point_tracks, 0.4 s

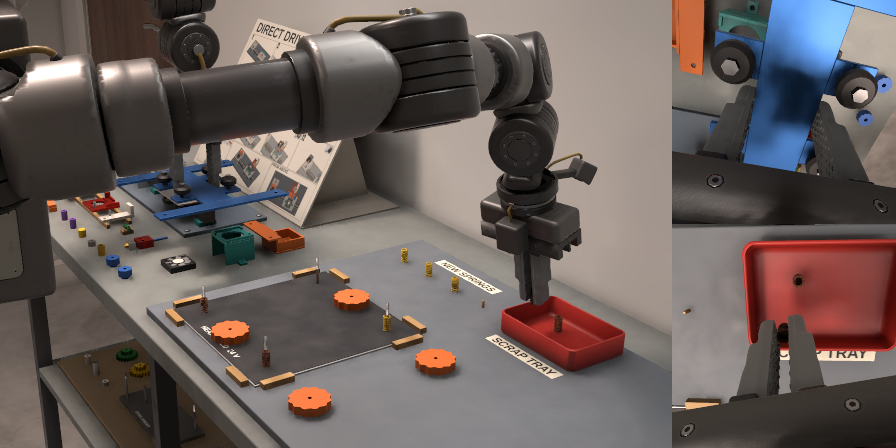R 240 81 1246, 15 87 48, 69 26 -68, 9. L -203 -54 1498, 1 94 35, -85 19 -49, 44. Camera 1456, -1 -93 -36
0: (527.5, 203.4, 1.189)
1: (523.4, 286.4, 1.256)
2: (543.0, 293.5, 1.237)
10: (190.8, 105.5, 1.456)
11: (175.4, 189.6, 1.483)
12: (215.5, 182.0, 1.514)

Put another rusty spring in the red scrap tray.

0: (534.6, 231.5, 1.196)
1: (532.4, 313.2, 1.262)
2: (549.1, 320.0, 1.244)
10: (190.9, 104.9, 1.455)
11: (178.7, 188.5, 1.485)
12: (212.5, 182.1, 1.511)
